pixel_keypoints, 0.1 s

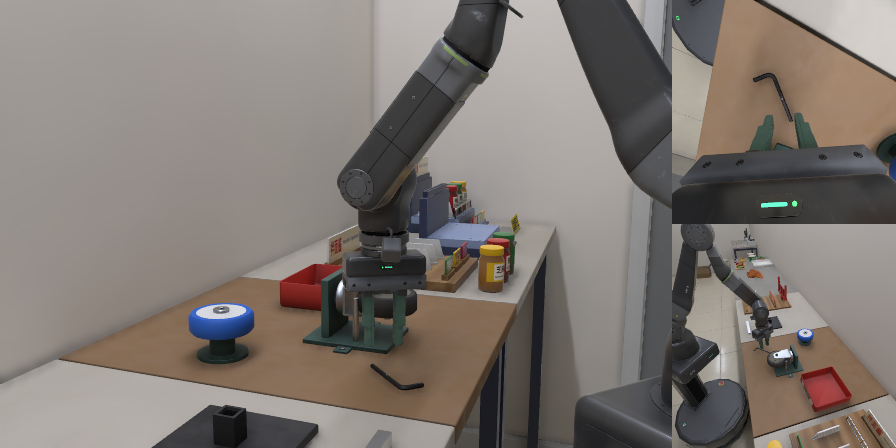R 68 160 964, 1 99 16, -99 3 -13, 30. Base. Camera 375, -1 -99 -17

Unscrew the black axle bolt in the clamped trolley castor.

R547503511564626501530623521 B500500500
